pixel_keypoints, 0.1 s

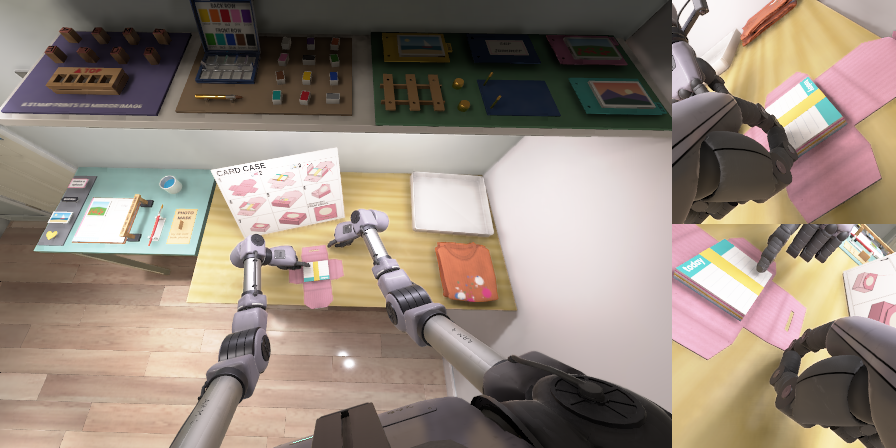R 33 80 952, 0 37 93, -100 3 -2, 0, tips 33 78 94, 26 110 121, 5 40 64, -11 38 58, -27 36 55. L -174 167 911, 14 35 93, -98 16 8, 0, tips 33 -78 94, 26 -110 121, 5 -40 64, -11 -38 58, -27 -36 55. Base. Camera 927, 0 -37 -93

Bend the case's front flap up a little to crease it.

R507514509t500500501i500500500m500500500r500500500l500500500 L446552516t500500500i500499500m500500500r500500500l500500500 B500500500
